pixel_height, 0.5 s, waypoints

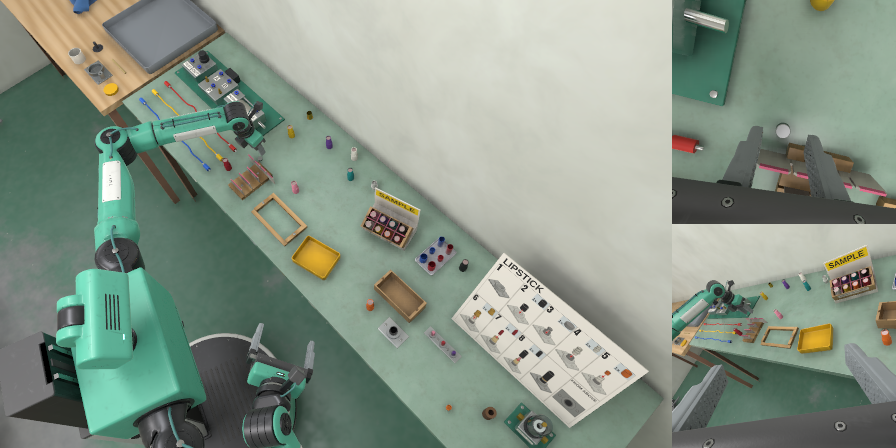R -183 1081 262, 6 43 90, 89 39 -24, 110. L -373 1425 1026, 11 99 11, 74 -1 -68, 40. Base. Camera 1490, -6 89 45, 100 7 0

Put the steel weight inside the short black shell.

R284338409500500500500 L260157010 B500500500
